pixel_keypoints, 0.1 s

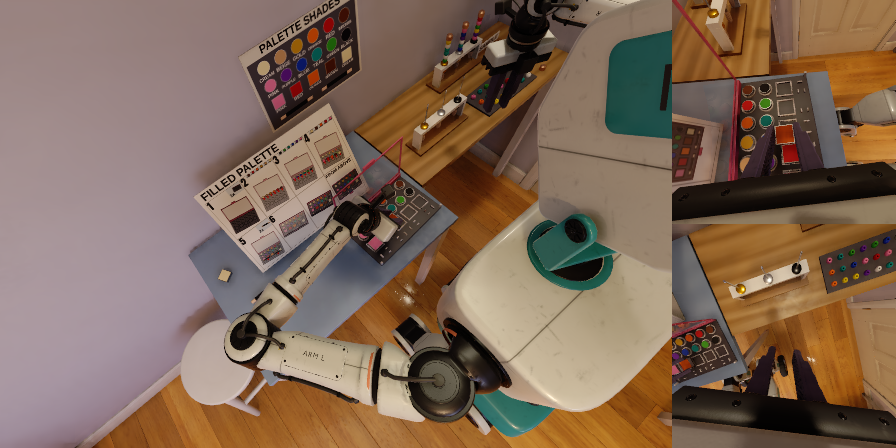R 406 -306 781, 13 43 90, 97 -26 -2, 30. L 161 -17 875, 50 -2 86, 69 61 -39, 31. Base. Camera 857, -13 -42 -90

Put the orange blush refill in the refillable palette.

R676256500 L544489513565496513554482509 B500500500
